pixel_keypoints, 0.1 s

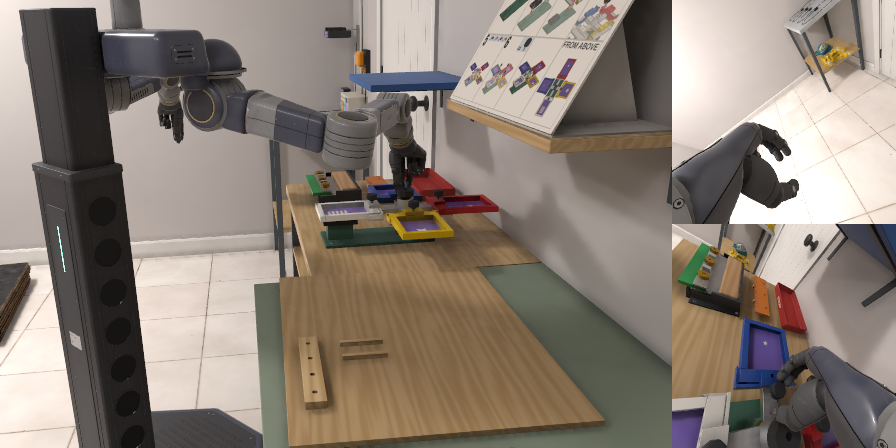R 161 -91 1606, 2 96 30, 40 -28 87, 31, tips 15 24 124, 24 70 126, 6 69 125, -10 41 64, -21 38 57. L -500 -275 2076, 2 95 30, 23 29 -93, 34, tips 15 -22 124, 24 -71 125, 6 -71 125, -10 -41 66, -21 -39 60. Base. Camera 517, -2 -95 -31

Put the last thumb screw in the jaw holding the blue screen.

R566371499565447499564439501t500500500i500499499m500500500r500500501l500500500 L339313500343372498343368502t499501500i500500500m500500500r500500499l500500500 B500500500
